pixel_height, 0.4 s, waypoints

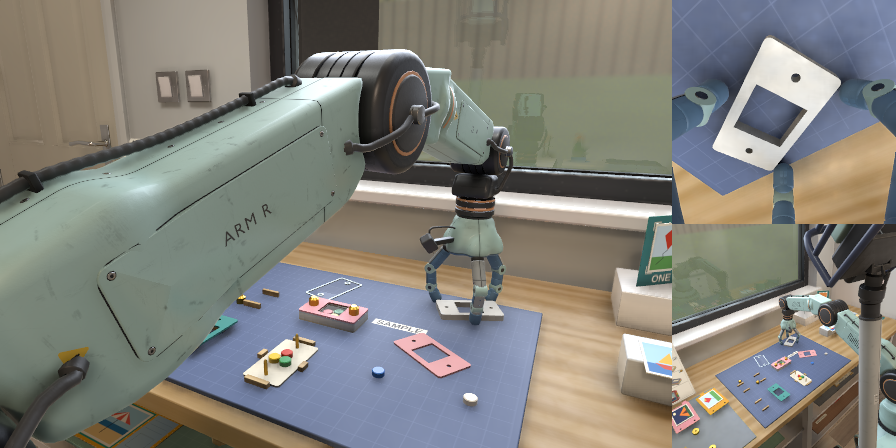R 219 316 685, 0 100 0, 5 0 100, 88, tips 0 -52 147, 45 26 146, -45 26 146. Base. Camera 338, 0 26 97, 100 0 0

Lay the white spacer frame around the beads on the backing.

R466301021500500500490t500505500i495498501m505498501
